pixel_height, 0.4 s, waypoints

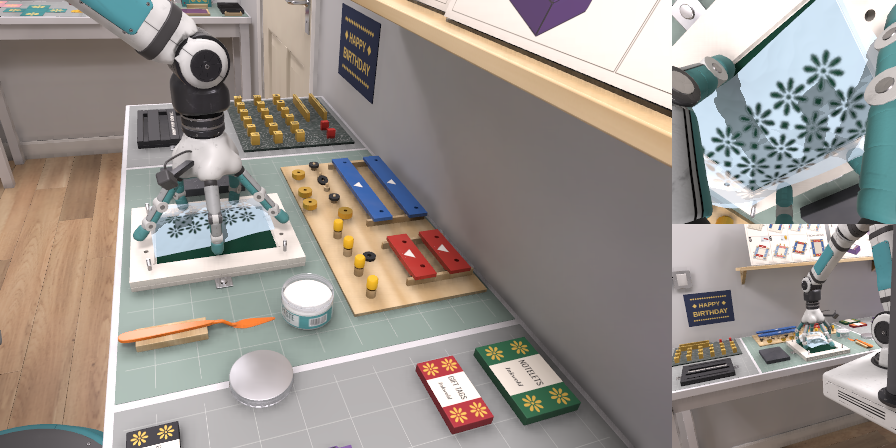R -172 431 659, 0 100 0, -30 0 95, 128, tips 0 -73 147, 107 -35 135, 41 58 146, -41 58 146, -108 -35 134. Base. Camera 462, 3 55 84, 100 -6 0

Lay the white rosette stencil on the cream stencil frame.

R211219030500500500496t500502500i504498496m499499500r500499500l497499498 B500500500
